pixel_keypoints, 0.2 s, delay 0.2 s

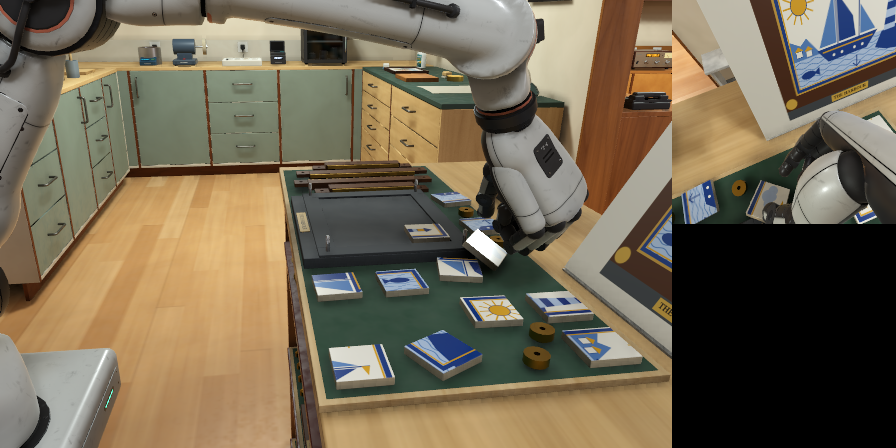R 237 -2 752, -12 46 88, 75 63 -22, 24, tips 22 35 177, 21 98 178, 9 62 106, -14 57 94, -30 55 84. Base. Camera 346, 1 -93 -36

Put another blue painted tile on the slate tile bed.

R697450555649500546671526548t500500500i500500500m500500499r500500500l500500500 B500500500
